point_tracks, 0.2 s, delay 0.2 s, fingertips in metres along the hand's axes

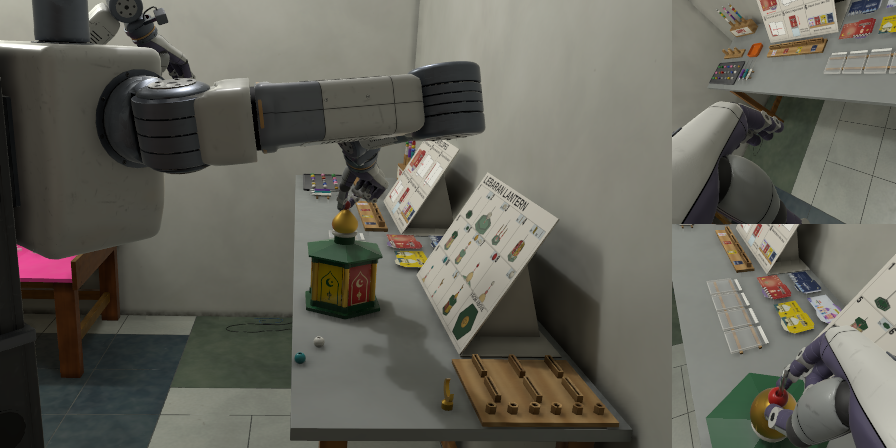R 22 -43 1324, -39 76 51, 63 -18 75, 6, tips 15 33 124, 15 63 125, 7 45 62, -10 43 56, -22 42 51. L -377 -296 1471, -4 96 27, -63 18 -75, 96, tips 15 12 123, 21 -106 124, 4 -106 125, -13 -107 122, -28 -104 102. Base. Camera 528, 4 -96 -27
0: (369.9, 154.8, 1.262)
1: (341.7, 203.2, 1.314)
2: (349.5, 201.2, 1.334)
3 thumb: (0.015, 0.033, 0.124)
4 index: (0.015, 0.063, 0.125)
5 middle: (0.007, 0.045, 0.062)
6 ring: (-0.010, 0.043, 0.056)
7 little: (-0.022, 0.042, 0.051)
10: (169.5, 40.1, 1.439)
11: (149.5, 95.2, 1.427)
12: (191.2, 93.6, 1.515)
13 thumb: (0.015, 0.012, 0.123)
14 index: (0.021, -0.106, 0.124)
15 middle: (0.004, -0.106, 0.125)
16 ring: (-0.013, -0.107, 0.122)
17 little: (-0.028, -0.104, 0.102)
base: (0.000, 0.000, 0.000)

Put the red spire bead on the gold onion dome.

0: (369.8, 155.6, 1.263)
1: (340.3, 204.3, 1.312)
2: (350.5, 201.7, 1.338)
3 thumb: (0.015, 0.027, 0.124)
4 index: (0.015, 0.068, 0.126)
7 little: (-0.021, 0.041, 0.052)
10: (169.6, 40.2, 1.439)
11: (149.6, 95.2, 1.428)
12: (191.3, 93.7, 1.515)
